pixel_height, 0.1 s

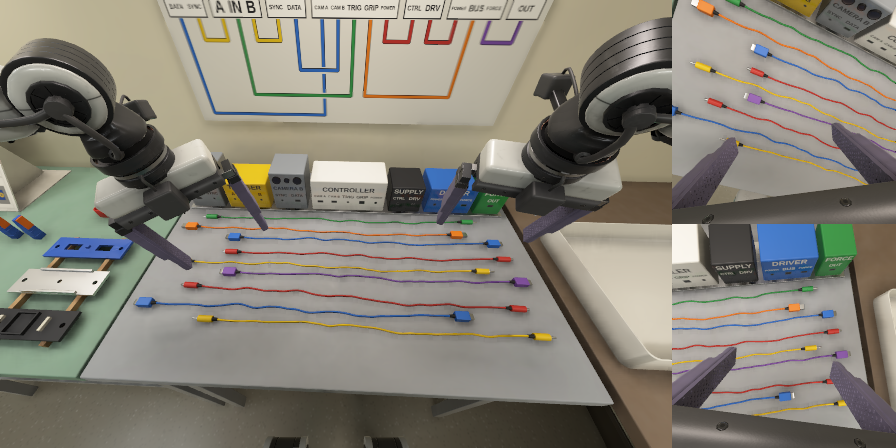R 252 314 282, 9 95 29, 96 0 -29, 128. L -191 335 263, 16 98 13, 87 -20 45, 128. Base. Head 0 48. Camera 497, 0 74 67, 100 0 0

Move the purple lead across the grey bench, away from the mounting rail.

R484224183 L215230170511512515500 B500500500 E500500
